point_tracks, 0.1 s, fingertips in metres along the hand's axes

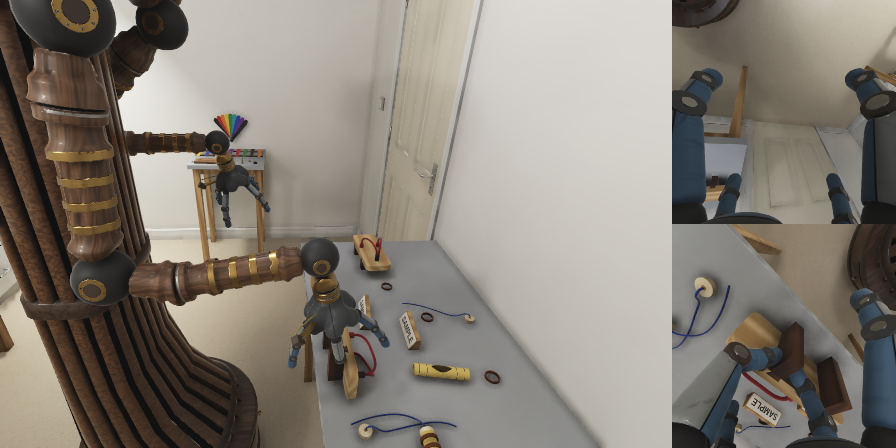R 7 312 868, 14 86 48, -14 -46 87, 14, tips 0 -16 178, 115 0 177, 0 18 178, -115 0 177. L -369 -76 1415, 13 72 68, -93 -15 34, 195, tips 0 110 179, 110 0 179, 0 -110 179, -110 0 179. Base. Camera 757, 6 -89 -45
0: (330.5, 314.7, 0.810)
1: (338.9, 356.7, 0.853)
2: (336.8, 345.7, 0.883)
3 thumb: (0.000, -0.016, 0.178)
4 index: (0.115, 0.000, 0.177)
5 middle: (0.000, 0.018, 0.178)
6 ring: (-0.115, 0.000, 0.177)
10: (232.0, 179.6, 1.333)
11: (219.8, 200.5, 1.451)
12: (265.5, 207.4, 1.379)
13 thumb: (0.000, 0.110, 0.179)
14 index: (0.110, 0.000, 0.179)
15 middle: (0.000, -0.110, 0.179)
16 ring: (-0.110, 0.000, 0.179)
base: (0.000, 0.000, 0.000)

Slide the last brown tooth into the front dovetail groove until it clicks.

0: (330.5, 318.5, 0.816)
1: (338.3, 357.7, 0.865)
2: (337.1, 351.2, 0.883)
3 thumb: (0.000, 0.015, 0.156)
4 index: (0.116, 0.000, 0.177)
5 middle: (0.001, -0.030, 0.137)
10: (231.8, 179.6, 1.333)
11: (219.7, 200.5, 1.451)
12: (265.3, 207.4, 1.379)
